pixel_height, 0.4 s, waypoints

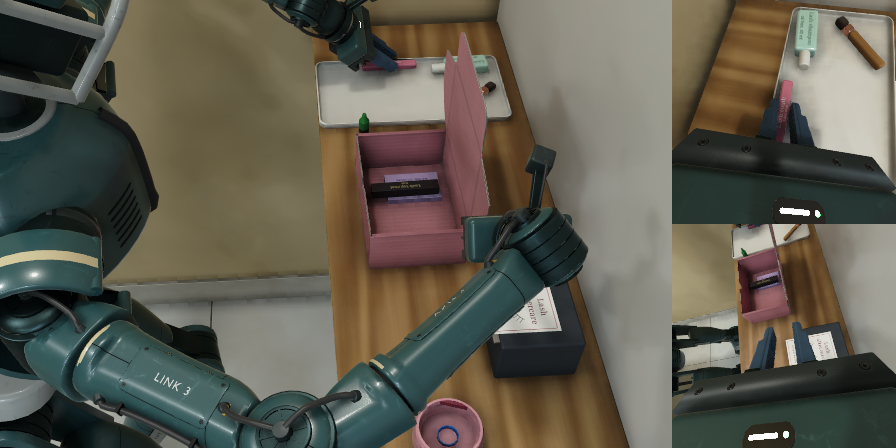R 190 785 678, -5 70 71, 100 0 6, 24. L 96 981 1250, 68 71 20, 9 20 -98, 16. Base. Camera 1007, 0 75 66, 100 0 0

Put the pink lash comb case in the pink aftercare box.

R494229222 L390044083498500502498 B500500500
